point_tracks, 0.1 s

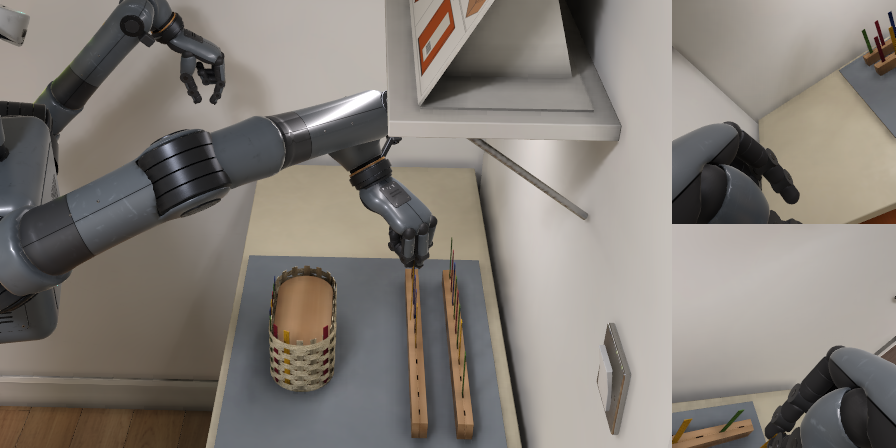R 117 55 1526, 9 84 53, 68 34 -65, 0, tips 16 40 123, 24 50 125, 6 44 68, -13 40 60. L -254 -250 1968, -1 84 54, -99 8 -14, 5, tips 17 -32 124, 25 -61 125, 6 -44 75, -13 -40 67. Base. Camera 1134, 0 -84 -54
0: (408.7, 191.0, 1.462)
1: (407.7, 256.9, 1.532)
2: (417.4, 261.8, 1.519)
3: (0.016, 0.040, 0.123)
4: (0.024, 0.050, 0.125)
5: (0.006, 0.044, 0.068)
6: (-0.013, 0.040, 0.060)
10: (200.4, 36.4, 1.903)
11: (198.1, 94.8, 1.966)
12: (210.8, 94.0, 1.970)
13: (0.017, -0.032, 0.124)
14: (0.025, -0.061, 0.125)
15: (0.006, -0.044, 0.075)
16: (-0.013, -0.040, 0.067)
base: (0.000, 0.000, 0.000)

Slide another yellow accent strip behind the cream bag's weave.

0: (364.9, 185.4, 1.473)
1: (365.8, 251.7, 1.542)
2: (374.3, 256.8, 1.528)
3: (0.019, 0.049, 0.120)
4: (0.023, 0.041, 0.121)
5: (0.006, 0.044, 0.066)
6: (-0.013, 0.041, 0.058)
10: (200.5, 36.2, 1.903)
11: (198.3, 94.7, 1.966)
12: (210.9, 93.8, 1.970)
14: (0.025, -0.062, 0.125)
16: (-0.013, -0.040, 0.066)
